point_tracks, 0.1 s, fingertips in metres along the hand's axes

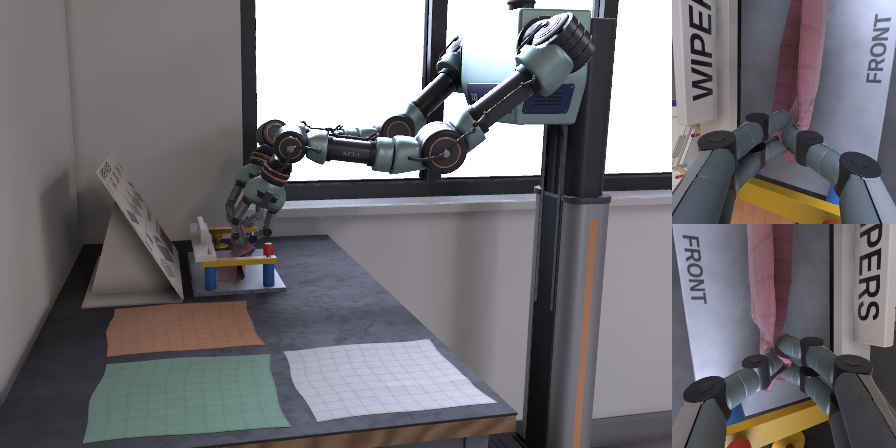R -236 0 1684, -35 93 -13, -88 -37 -29, 0, tips 0 -8 145, 12 3 147, -12 2 147. L -201 33 1526, -45 85 27, 88 37 29, 0, tips 0 6 145, 12 -3 147, -12 -4 146. Base. Camera 426, 1 -98 -19
0: (254.6, 176.9, 1.700)
1: (240.4, 224.7, 1.687)
2: (232.6, 221.6, 1.682)
3 thumb: (0.000, -0.008, 0.145)
4 index: (0.012, 0.003, 0.147)
5 middle: (-0.012, 0.002, 0.147)
10: (265.8, 190.3, 1.493)
11: (246.6, 239.8, 1.529)
12: (238.1, 236.4, 1.523)
13 thumb: (0.000, 0.006, 0.145)
14 index: (0.012, -0.003, 0.147)
15 middle: (-0.012, -0.004, 0.146)
base: (0.000, 0.000, 0.000)

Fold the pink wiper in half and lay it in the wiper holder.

0: (256.3, 183.1, 1.703)
1: (241.7, 230.7, 1.691)
2: (234.0, 227.6, 1.685)
3 thumb: (0.000, 0.023, 0.125)
4 index: (0.012, -0.022, 0.131)
5 middle: (-0.012, -0.022, 0.132)
10: (268.3, 197.0, 1.496)
11: (248.8, 246.0, 1.532)
12: (240.3, 242.6, 1.526)
13 thumb: (0.000, -0.025, 0.124)
14 index: (0.012, 0.024, 0.130)
15 middle: (-0.012, 0.020, 0.132)
